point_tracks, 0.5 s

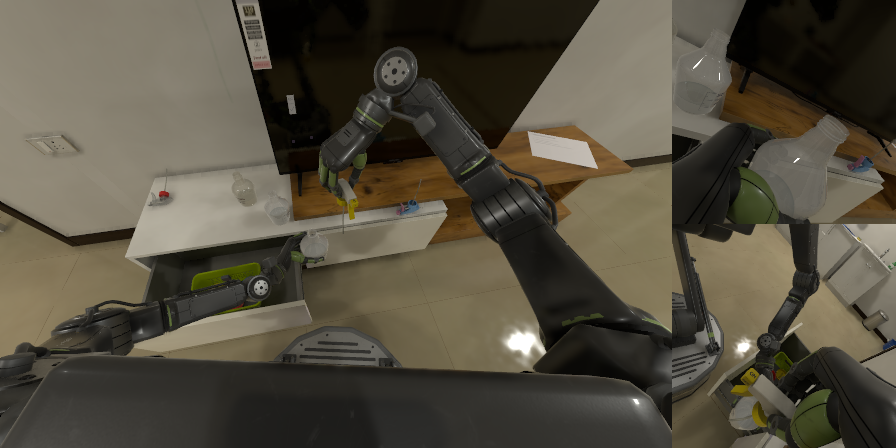R 17 -78 496, 0 57 82, -86 42 -28, 14, tips 15 31 124, 21 61 125, 3 59 125, -12 56 122, -28 58 109. L -62 75 733, 90 -3 43, 28 79 -55, 69, tips 15 -4 124, 21 -88 125, 4 -88 125, -13 -87 122, -27 -88 109. Base. Camera 1139, 0 -57 -82
0: (344.4, 139.2, 0.397)
1: (349.4, 184.3, 0.501)
2: (336.0, 190.1, 0.491)
3: (0.015, 0.031, 0.124)
4: (0.021, 0.061, 0.125)
5: (0.003, 0.059, 0.125)
6: (-0.012, 0.056, 0.122)
7: (-0.028, 0.058, 0.109)
10: (278.4, 248.9, 0.682)
11: (319.3, 258.2, 0.709)
12: (312.8, 234.9, 0.758)
13: (0.015, -0.004, 0.124)
14: (0.021, -0.088, 0.125)
15: (0.004, -0.088, 0.125)
16: (-0.013, -0.087, 0.122)
17: (-0.027, -0.088, 0.109)
base: (0.000, 0.000, 0.000)

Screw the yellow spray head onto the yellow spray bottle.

0: (344.5, 139.2, 0.397)
1: (346.8, 185.5, 0.498)
2: (339.0, 188.9, 0.493)
3: (0.013, 0.051, 0.117)
4: (0.021, 0.051, 0.122)
5: (0.004, 0.052, 0.121)
6: (-0.012, 0.053, 0.121)
10: (303.9, 245.4, 0.689)
11: (341.9, 258.7, 0.708)
12: (339.2, 238.5, 0.751)
13: (0.016, -0.027, 0.123)
14: (0.021, -0.077, 0.125)
15: (0.004, -0.081, 0.124)
16: (-0.012, -0.084, 0.122)
17: (-0.027, -0.090, 0.109)
